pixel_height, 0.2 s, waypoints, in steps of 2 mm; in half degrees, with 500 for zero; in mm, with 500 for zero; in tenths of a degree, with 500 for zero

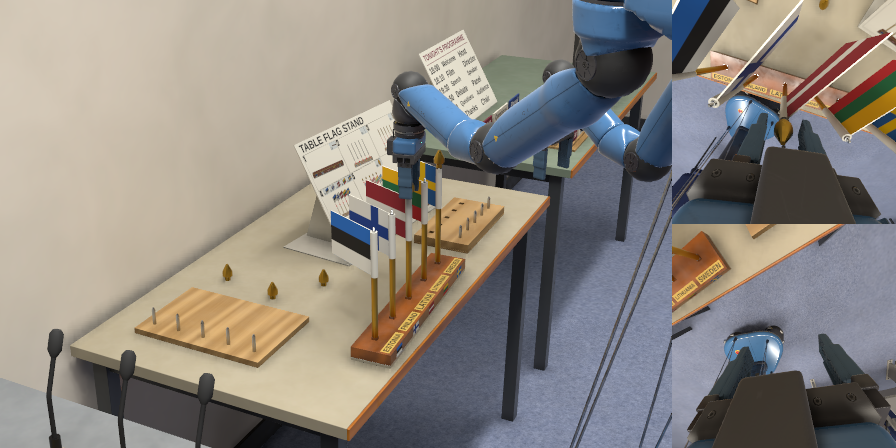R 505 832 2220, 0 100 0, 69 0 73, 94. L 153 806 2024, 1 100 -3, 33 2 94, 45. Base. Camera 1865, 0 40 92, 100 1 0

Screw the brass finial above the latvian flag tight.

R551167517 L408188530500445501500 B500500500
